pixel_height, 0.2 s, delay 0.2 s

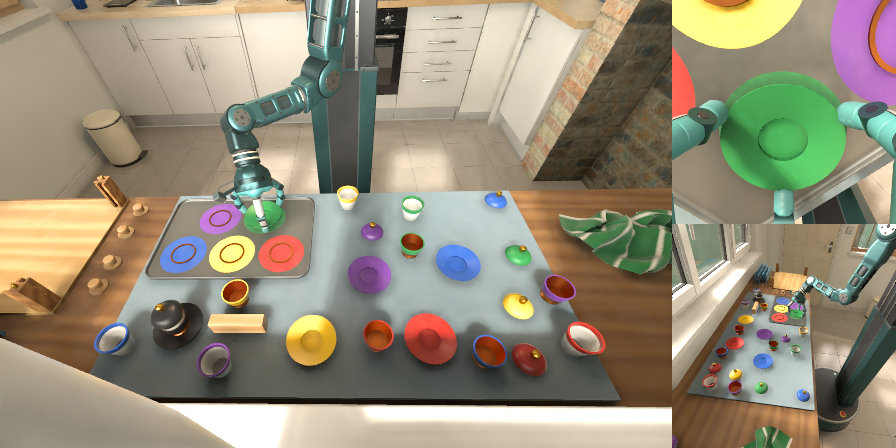R -221 586 564, 0 100 0, -27 0 96, 95, tips 0 -57 153, 47 27 153, -48 27 153. Base. Camera 628, -3 75 66, 100 4 0

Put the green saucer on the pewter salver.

R262212039500500500501t500499500i501500500m499501500 B500500500
